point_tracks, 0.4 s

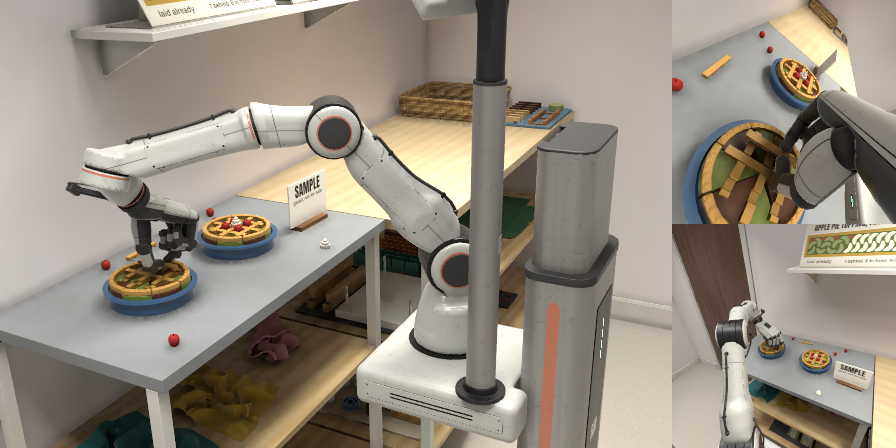R -351 92 1625, 6 93 37, 48 -35 80, 0, tips 25 52 154, 26 80 156, 10 64 89, -15 61 79, -31 59 72. Base. Camera 1564, -4 -93 -35
0: (157.1, 213.2, 1.581)
1: (162.1, 269.2, 1.617)
2: (168.4, 265.4, 1.633)
3: (0.025, 0.052, 0.154)
4: (0.026, 0.080, 0.156)
5: (0.010, 0.064, 0.089)
6: (-0.015, 0.061, 0.079)
7: (-0.031, 0.059, 0.072)
base: (0.000, 0.000, 0.000)

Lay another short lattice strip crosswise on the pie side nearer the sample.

0: (158.3, 214.2, 1.584)
1: (163.1, 270.1, 1.620)
2: (169.6, 266.2, 1.636)
3: (0.026, 0.058, 0.151)
4: (0.027, 0.074, 0.153)
5: (0.009, 0.064, 0.089)
7: (-0.030, 0.059, 0.072)
